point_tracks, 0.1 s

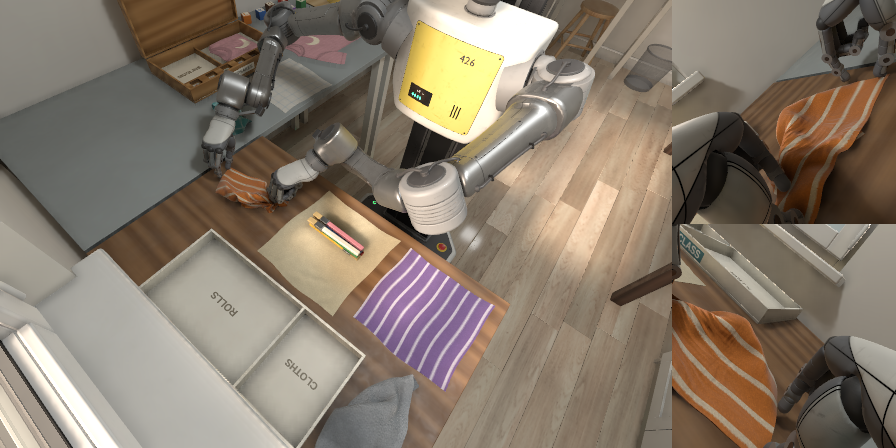R -334 -163 992, -14 73 67, -30 62 -73, 17, tips 15 27 134, 17 75 136, 7 47 80, -11 44 71. L -153 -74 949, -27 61 74, 86 -18 47, 8, tips 16 -35 133, 17 -72 135, 6 -46 79, -11 -43 71. Base. Camera 774, 6 -56 -83
0: (219.0, 131.6, 0.911)
1: (226.3, 165.3, 1.005)
2: (219.4, 171.5, 0.978)
3: (0.015, 0.027, 0.134)
4: (0.017, 0.075, 0.136)
5: (0.007, 0.047, 0.080)
6: (-0.011, 0.044, 0.071)
10: (288.4, 165.9, 0.860)
11: (286.0, 196.4, 0.956)
12: (276.7, 197.9, 0.943)
13: (0.016, -0.035, 0.133)
14: (0.017, -0.072, 0.135)
15: (0.006, -0.046, 0.079)
16: (-0.011, -0.043, 0.071)
base: (0.000, 0.000, 0.000)

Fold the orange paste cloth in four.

0: (218.6, 131.5, 0.916)
1: (226.6, 164.4, 1.013)
2: (218.3, 171.8, 0.981)
3: (0.014, 0.020, 0.135)
4: (0.016, 0.074, 0.135)
6: (-0.011, 0.044, 0.072)
10: (288.3, 167.0, 0.860)
11: (286.1, 197.3, 0.956)
12: (275.9, 199.0, 0.941)
13: (0.015, -0.032, 0.134)
14: (0.016, -0.071, 0.135)
15: (0.006, -0.047, 0.079)
